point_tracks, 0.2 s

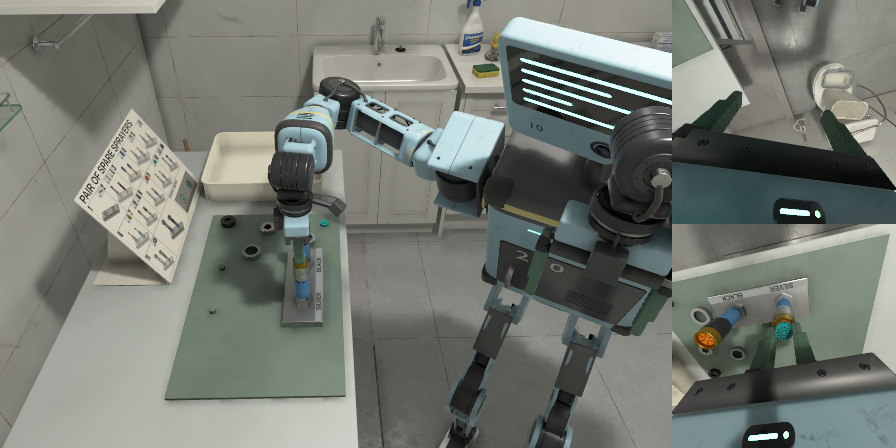R -77 61 1066, 1 76 64, 7 64 -76, 23. L 298 94 606, 0 77 64, 85 33 -40, 110. Base. Camera 912, 0 -77 -64
0: (294.9, 207.2, 0.989)
1: (298.3, 244.8, 1.083)
2: (298.5, 258.9, 1.050)
10: (618.7, 225.2, 0.529)
11: (642.5, 324.0, 0.580)
12: (528.5, 281.2, 0.632)
base: (0.000, 0.000, 0.000)

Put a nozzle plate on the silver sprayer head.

0: (295.3, 207.9, 0.989)
1: (298.6, 245.8, 1.082)
2: (298.9, 259.0, 1.051)
10: (618.4, 225.2, 0.529)
11: (642.1, 323.9, 0.580)
12: (528.3, 281.1, 0.632)
